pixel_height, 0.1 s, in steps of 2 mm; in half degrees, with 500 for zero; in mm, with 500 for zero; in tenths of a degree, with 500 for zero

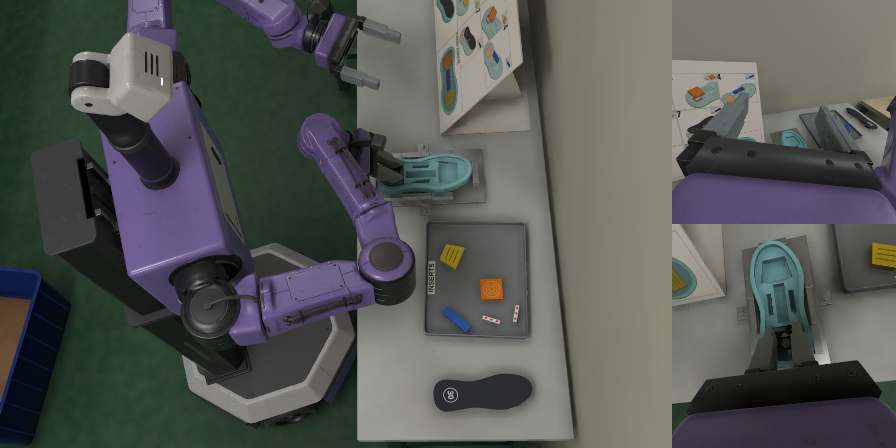R -69 1419 702, 64 77 -1, -1 0 -100, 23. L -70 1190 822, 91 11 -40, -41 4 -91, 94. Base. Camera 2267, -12 92 38, 99 13 0

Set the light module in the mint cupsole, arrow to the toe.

R393170424500500500515 L383059539 B500500500
